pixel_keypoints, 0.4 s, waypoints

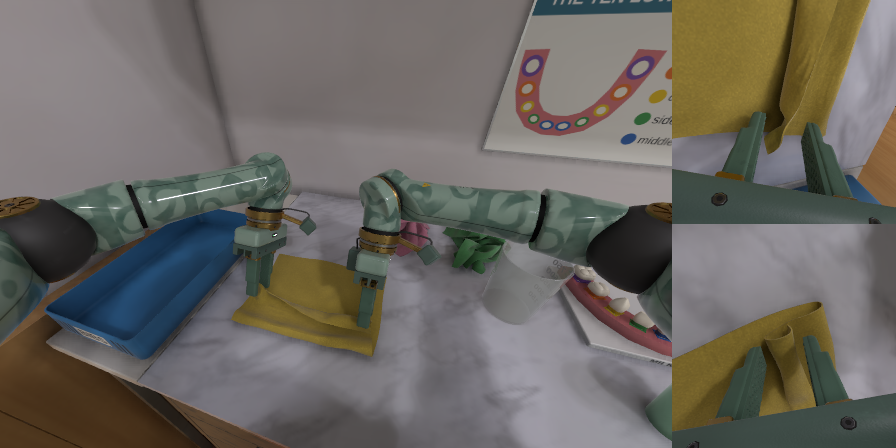R 53 159 437, -14 98 17, -27 13 -95, 34. L -152 120 487, -14 98 17, -27 13 -95, 33. Base. Head 2 36. Camera 417, 0 -81 -59

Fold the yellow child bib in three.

R533542393525627424522639498 L415506395416597487422588423 B500500500
